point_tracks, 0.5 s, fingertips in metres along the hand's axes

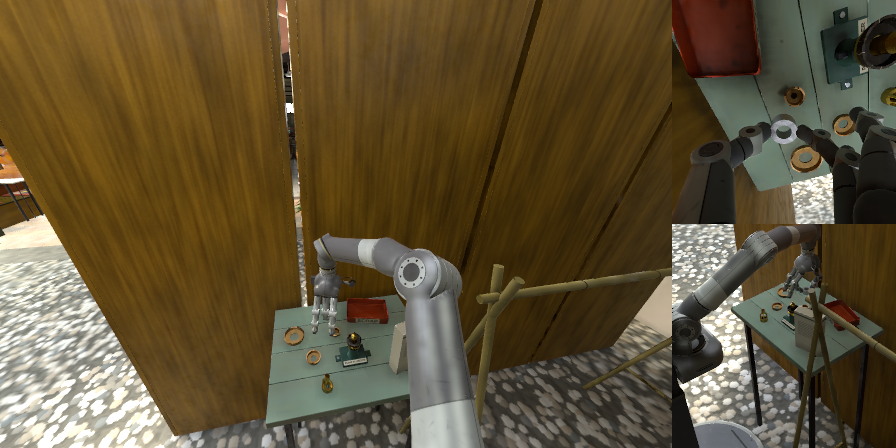R -31 340 884, -1 93 37, -16 37 -92, 31, tips 0 -29 176, 30 94 176, 0 26 178, -30 94 177. Base. Camera 776, 0 -91 -42
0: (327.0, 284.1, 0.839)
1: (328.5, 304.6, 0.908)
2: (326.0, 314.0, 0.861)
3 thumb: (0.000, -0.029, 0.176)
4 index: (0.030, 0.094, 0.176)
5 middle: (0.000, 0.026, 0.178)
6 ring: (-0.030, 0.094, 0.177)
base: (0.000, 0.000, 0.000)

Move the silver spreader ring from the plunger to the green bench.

0: (322.4, 288.3, 0.881)
1: (323.6, 308.4, 0.944)
2: (322.0, 315.0, 0.911)
3 thumb: (0.000, -0.015, 0.172)
5 middle: (0.000, 0.003, 0.170)
